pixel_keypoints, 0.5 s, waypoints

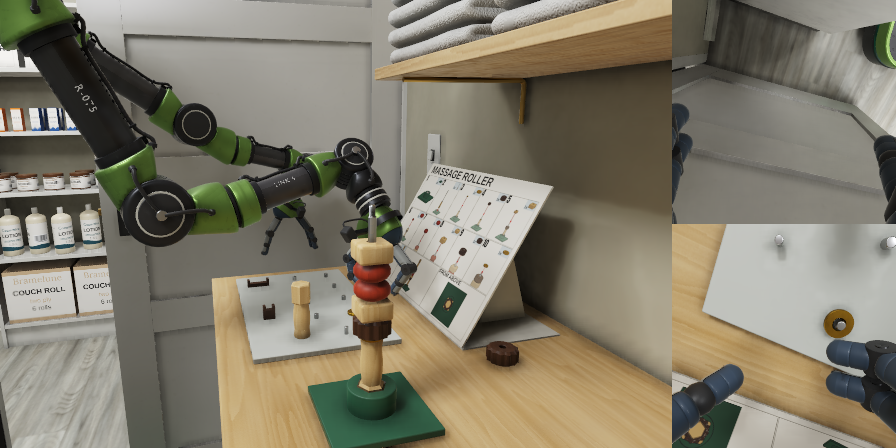R 78 119 876, 1 98 20, -71 -13 69, 53, tips 0 -35 132, 12 35 134, -12 35 134. L -132 64 1373, 1 98 22, -89 11 -45, 126, tips 0 75 145, 12 -74 147, -12 -74 147. Base. Camera 378, -1 -98 -22

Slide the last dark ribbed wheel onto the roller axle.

R617522370629638375588625357t500500500i500499500m500500500 L452470499429537499476527499 B500500501
